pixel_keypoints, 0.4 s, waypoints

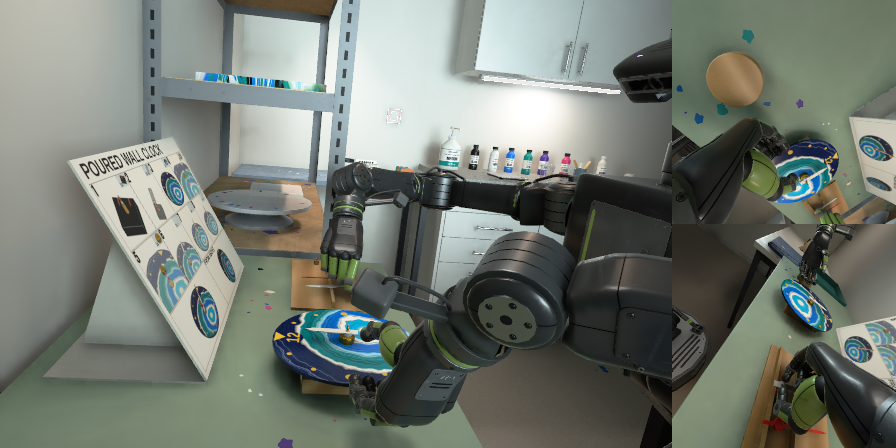R 22 126 869, -8 97 23, -9 23 -97, 1, tips 17 34 107, 19 56 108, 7 43 67, -9 40 59, -21 40 53. L 32 146 491, -35 0 94, 16 -99 6, 35, tips 15 -23 124, 21 -72 125, 4 -74 126, -12 -76 122, -27 -80 110. Base. Camera 1181, 9 -97 -24

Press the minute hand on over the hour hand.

R518483492512573489512578495t502506496i501493497m500501496r499501498l500501499 L587759500532664500524734500t500500500i500500500m500500500r500500500l500500500 B500500500
